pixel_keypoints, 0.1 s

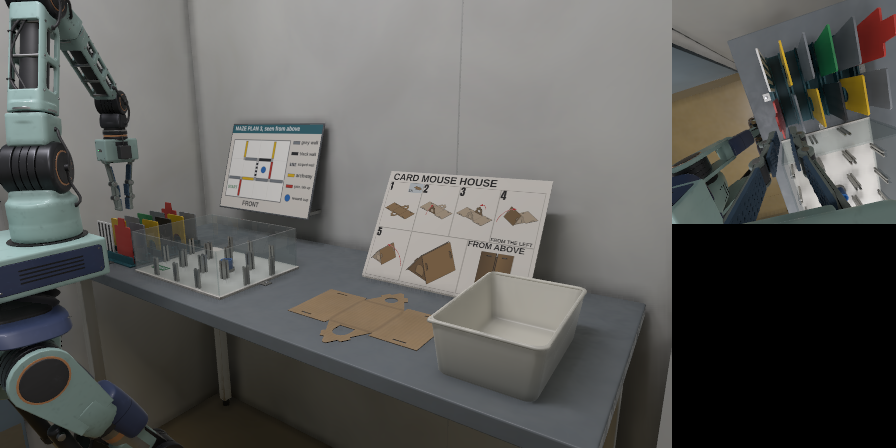R -615 -62 1379, 2 97 22, 63 -19 76, 19. Base. Camera 427, -2 -97 -23

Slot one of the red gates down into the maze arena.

R279408503278470504291467504 B500500500
